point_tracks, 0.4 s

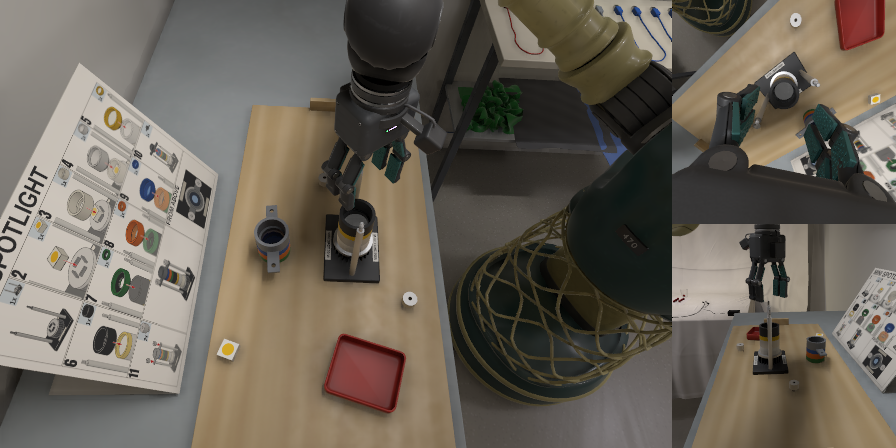R 39 -65 545, -5 52 85, -80 49 -34, 70. Camera 655, 5 -52 -85
0: (374.7, 111.0, 0.443)
1: (387.4, 162.7, 0.561)
2: (337.1, 191.6, 0.530)

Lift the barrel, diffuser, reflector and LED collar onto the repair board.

0: (370.0, 138.7, 0.481)
1: (382.9, 181.7, 0.598)
2: (335.7, 209.7, 0.567)
